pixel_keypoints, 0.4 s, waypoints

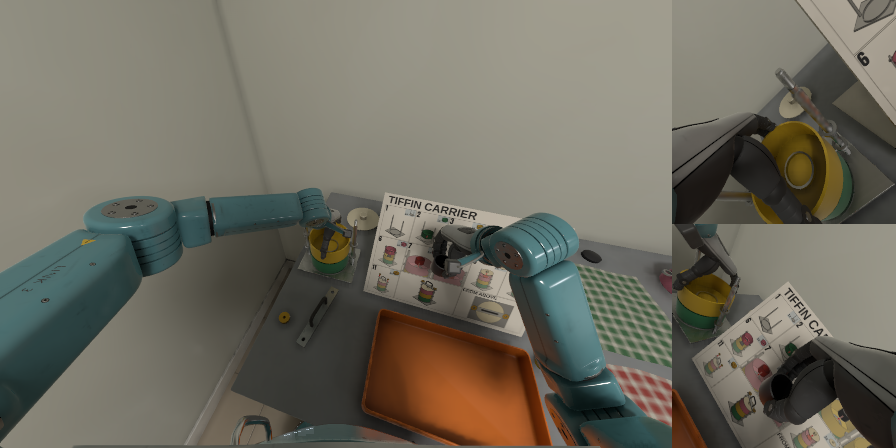R 241 87 508, 0 70 72, 0 -72 70, 37, tips 15 19 124, 21 71 125, 4 70 125. L -17 45 681, -3 74 68, -27 64 -71, 96, tips 16 24 117, 21 -110 120, 4 -109 125. Base. Head 0 46. Camera 628, 0 -69 -72

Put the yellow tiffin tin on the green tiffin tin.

R626501500608568510602545490t501517497i500490498m501494498 L494477507t498483505i498521505m501520502 B500500500 E501500
